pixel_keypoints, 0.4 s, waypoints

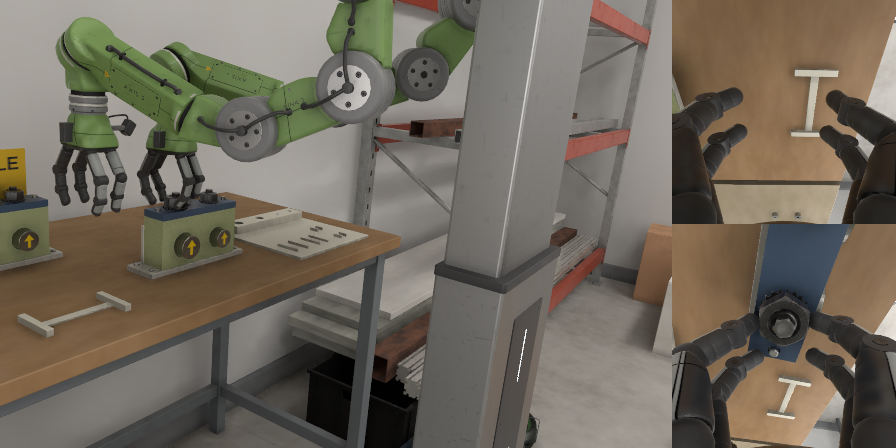R -327 -51 1212, -9 97 23, 94 16 -29, 40, tips 18 -28 147, 18 28 147, -18 28 147, -18 -28 147. L -419 -39 1046, -8 96 25, 82 21 -53, 70, tips 18 43 146, 18 -43 146, -18 -43 146, -18 43 147. Base. Camera 426, 9 -96 -25

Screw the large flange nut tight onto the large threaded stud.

R336369499326458498342461501t500531487i500459480m500459481r500542480 L254359500273472499239457501t500500500m500500500r500501500 B500500500
